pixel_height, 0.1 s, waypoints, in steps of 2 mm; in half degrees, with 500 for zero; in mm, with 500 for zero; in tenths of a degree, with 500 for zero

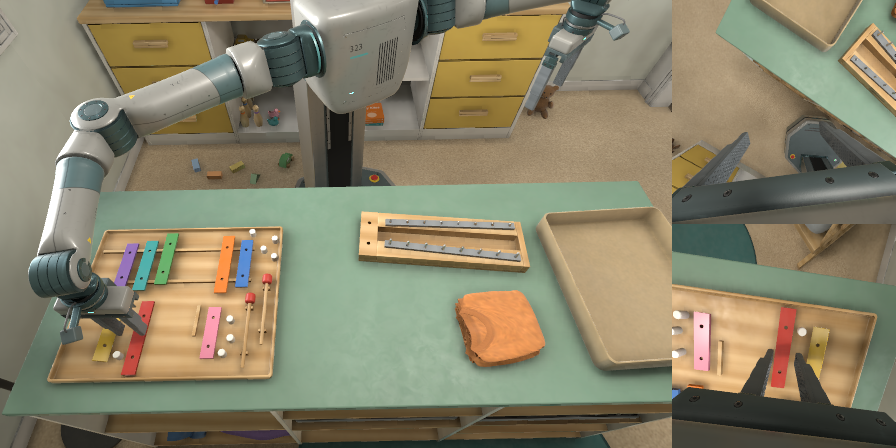R -464 829 299, 0 100 -1, -100 0 -1, 39. L 531 631 848, 0 100 0, -73 0 -68, 128. Base. Camera 1658, -1 82 57, 100 1 0

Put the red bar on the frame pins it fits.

R136334399500499500500 L545091513500501500500 B500500500
